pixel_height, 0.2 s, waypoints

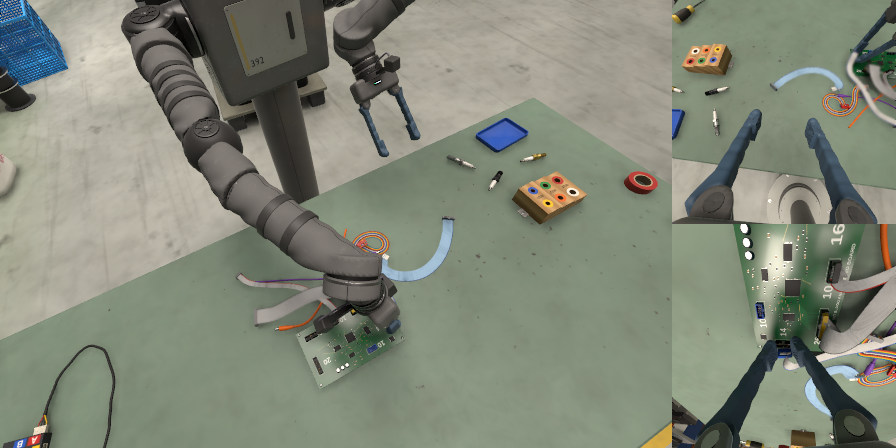R 48 663 202, 25 97 3, -58 13 80, 21. L 103 525 578, 39 75 -54, -88 13 -45, 70. Camera 692, -7 83 56, 100 9 0

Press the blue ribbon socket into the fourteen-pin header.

R384320029500500500494 L398141167501500500500
